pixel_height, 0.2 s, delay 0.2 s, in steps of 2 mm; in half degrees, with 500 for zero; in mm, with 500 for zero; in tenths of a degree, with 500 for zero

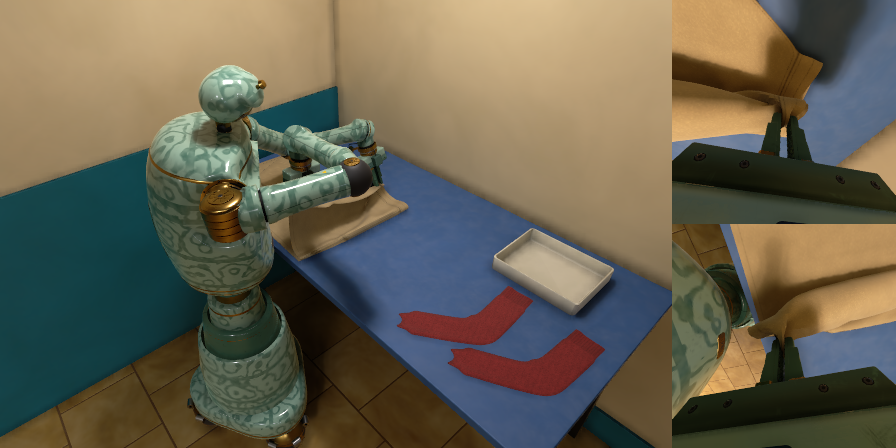R -130 791 1174, 0 100 -1, 77 1 64, 5. L 125 891 1426, 28 95 -13, 75 -13 65, 10. Base. Camera 1778, -2 61 80, 100 4 0

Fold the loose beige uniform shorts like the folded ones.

R303198494500500500495 L377181444500500500496 B492516500
